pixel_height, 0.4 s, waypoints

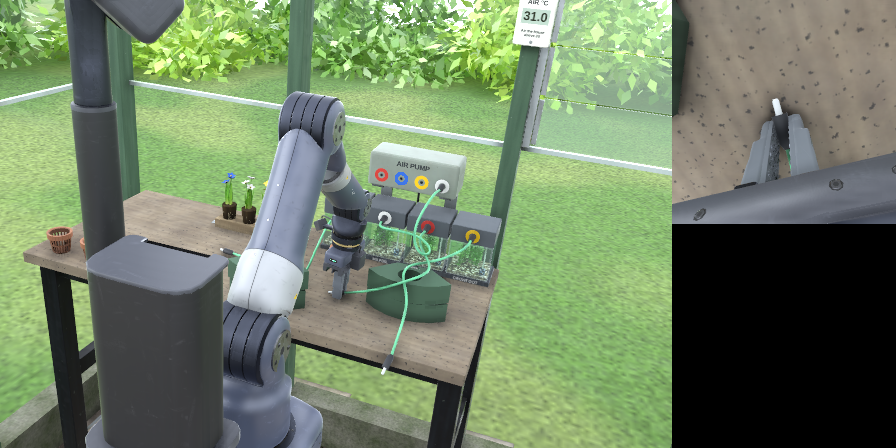R 60 731 1265, -5 100 4, 47 -1 88, 12. Base. Camera 746, 3 41 91, 100 -7 0

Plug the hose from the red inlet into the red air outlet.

R324234145517542522488 B500500500
